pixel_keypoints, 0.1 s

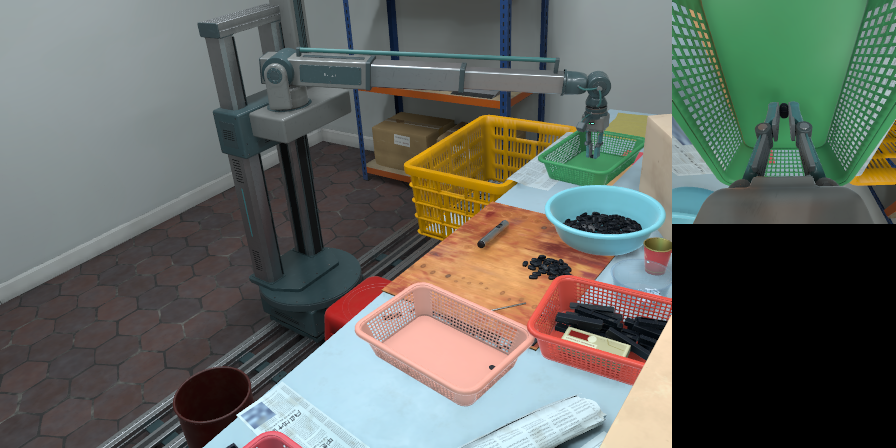R 840 -233 2009, 13 87 47, -71 -25 66, 12. Base. Camera 1629, -12 -87 -47

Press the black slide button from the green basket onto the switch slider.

R755317478755372481748370477
